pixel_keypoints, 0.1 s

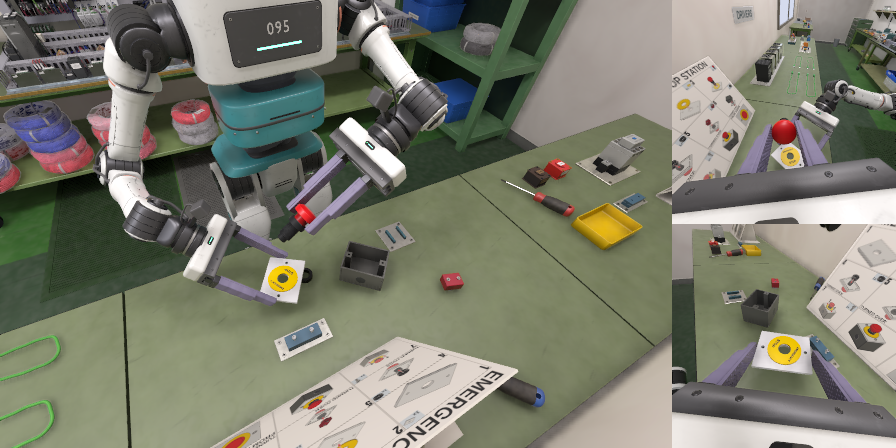R -129 111 637, 79 45 40, -10 75 -65, 101. L -52 -13 492, -73 68 6, -63 -70 34, 41. Base. Camera 638, 3 -65 -76

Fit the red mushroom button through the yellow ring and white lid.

R389546481447543486440611495 L519406470461475500481505510 B500500500
